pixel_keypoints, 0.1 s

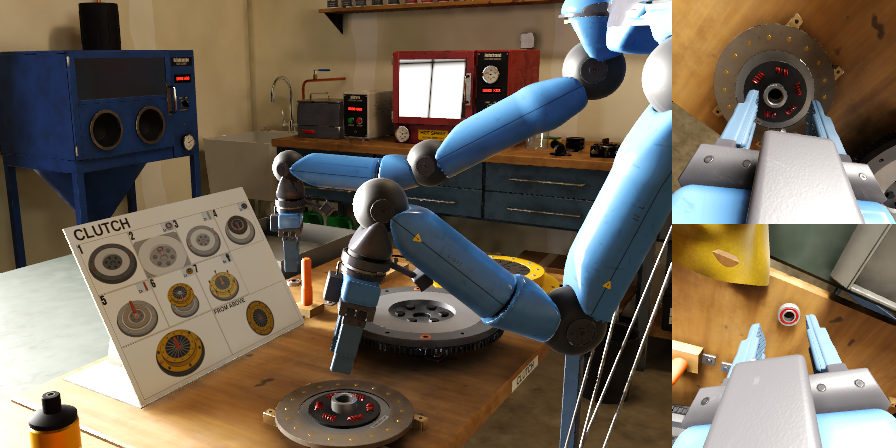R -101 90 1667, 1 97 23, 3 -23 97, 50. L 8 186 1031, -24 95 22, -1 -23 97, 58. Base. Camera 1343, -1 -97 -23

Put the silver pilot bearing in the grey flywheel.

R453487499 L525576500 B500500500
